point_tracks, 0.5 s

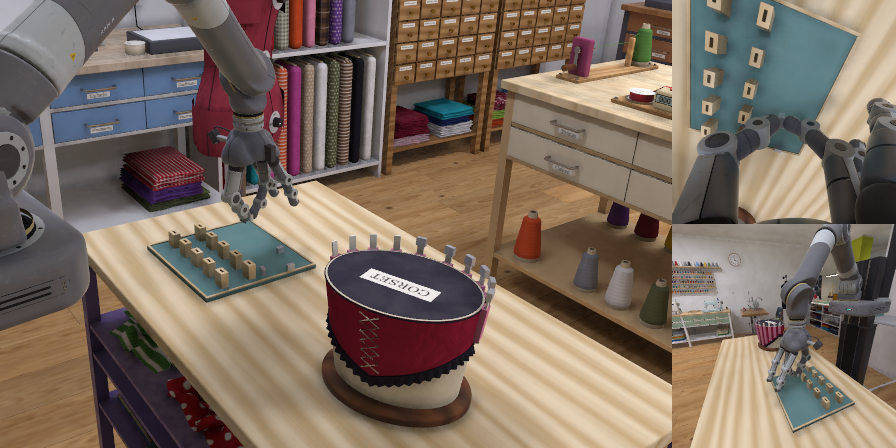R -174 -30 1553, -3 90 43, 61 -33 72, 2, tips 0 -16 175, 30 105 172, 0 9 177, -30 100 174. Base. Camera 1520, 4 -91 -42
0: (248.2, 152.9, 1.501)
1: (245.6, 210.1, 1.545)
2: (253.0, 206.7, 1.561)
3: (0.000, -0.016, 0.175)
4: (0.030, 0.105, 0.172)
5: (0.000, 0.009, 0.177)
6: (-0.030, 0.100, 0.174)
base: (0.000, 0.000, 0.000)

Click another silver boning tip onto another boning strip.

0: (283.7, 147.6, 1.410)
1: (279.8, 208.9, 1.452)
2: (285.7, 205.6, 1.468)
3: (0.000, 0.000, 0.168)
4: (0.030, 0.102, 0.174)
5: (0.000, -0.015, 0.165)
6: (-0.030, 0.096, 0.176)
